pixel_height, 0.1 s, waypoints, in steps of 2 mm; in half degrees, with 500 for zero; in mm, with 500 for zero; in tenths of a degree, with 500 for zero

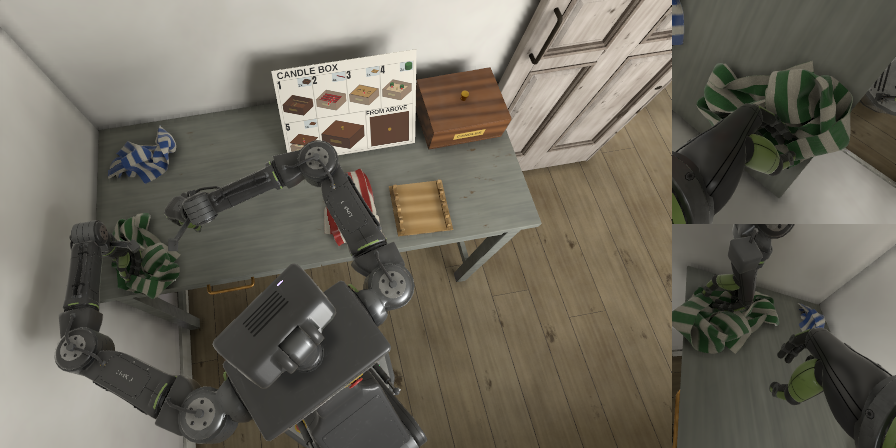R -426 1102 433, 1 100 1, -88 0 47, 40, tips 15 19 125, 24 74 126, 6 74 125, -10 40 66, -22 40 59. L -616 1203 319, -11 78 -62, -14 -63 -77, 17, tips 15 -31 124, 24 -63 126, 7 -63 125, -10 -41 66, -21 -39 59. Base. Camera 2052, -2 93 36, 100 2 0

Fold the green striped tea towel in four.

R188223475500499500501t500500500i500500500m500500500r500500500l500500500 L130274424500500500492t500496499i500503499m500502499r500500499l500500499 B500500500
